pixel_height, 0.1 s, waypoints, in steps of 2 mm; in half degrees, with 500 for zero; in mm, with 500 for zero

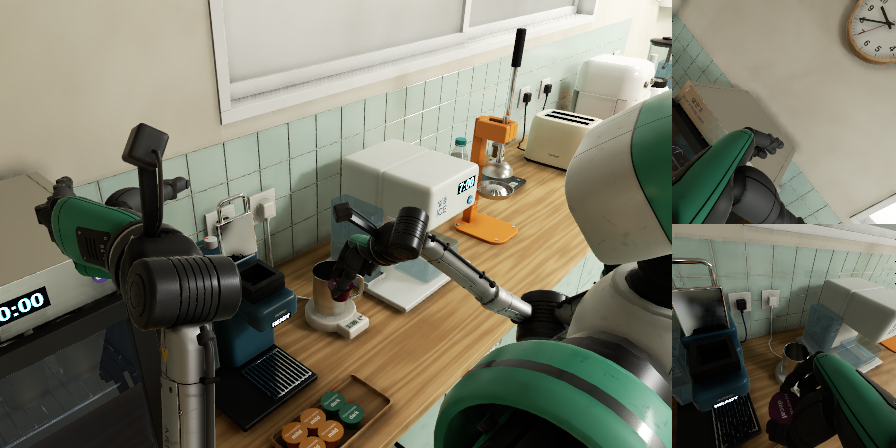R 4 567 811, -48 88 0, -1 0 100, 22, tips 15 21 124, 16 71 125, 6 45 63, -10 42 56, -22 41 51. L -221 237 508, -4 10 99, 100 -3 5, 96, tips 15 12 123, 21 -106 124, 4 -106 125, -13 -107 122, -28 -104 102. Camera 1694, 0 48 88, 100 0 0

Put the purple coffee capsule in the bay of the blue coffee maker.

R298251584501504501486t501511498i501489498m500500500r500501499l500501499 L121186729500500500500
